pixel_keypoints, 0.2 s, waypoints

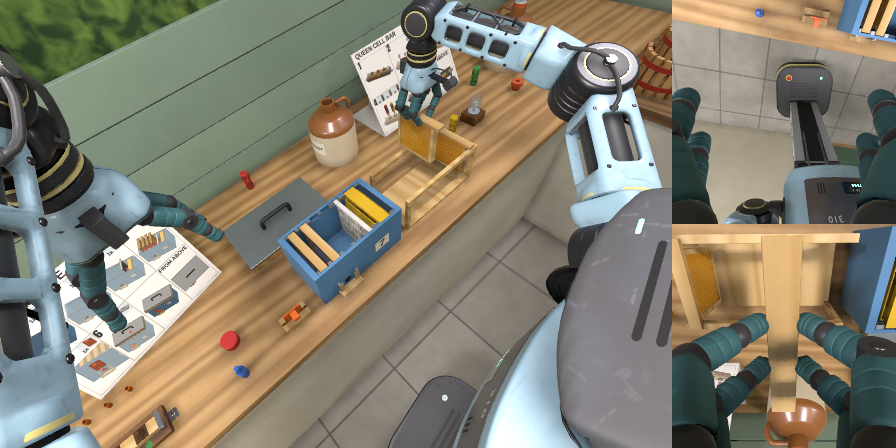R 197 -264 788, 15 56 82, -75 60 -27, 16, tips 19 -17 130, 19 16 131, -19 15 131, -19 -17 131. L -199 47 368, 15 57 81, 64 -68 36, 112, tips 19 66 131, 19 -66 131, -19 -66 131, -19 66 131. Base. Camera 1673, -15 -57 -81

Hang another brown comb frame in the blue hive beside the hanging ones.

R543307450549372453542379457t500511496i500481492m500481491r500518492 L240461500369501500273628501 B500500500
